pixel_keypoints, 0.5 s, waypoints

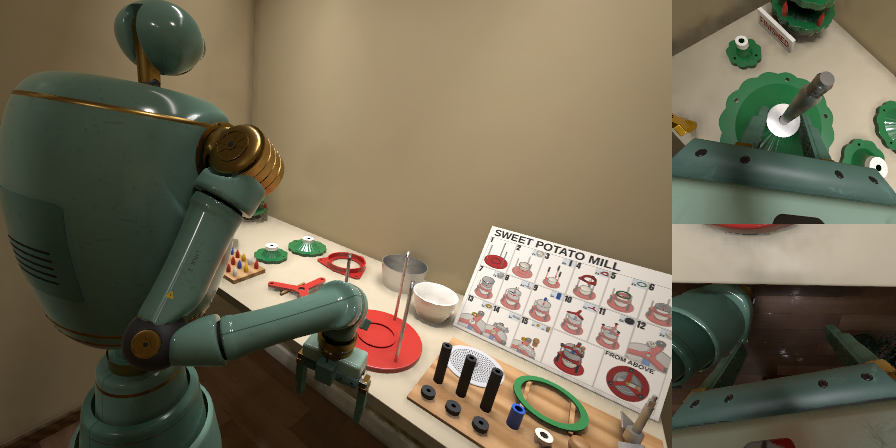R -14 334 611, -11 94 32, 90 23 -37, 110. L -444 -48 1175, -3 51 86, 99 13 -4, 43. Base. Camera 508, 11 -94 -32

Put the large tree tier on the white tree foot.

R499683499 L368468514390498512368494512 B500500500
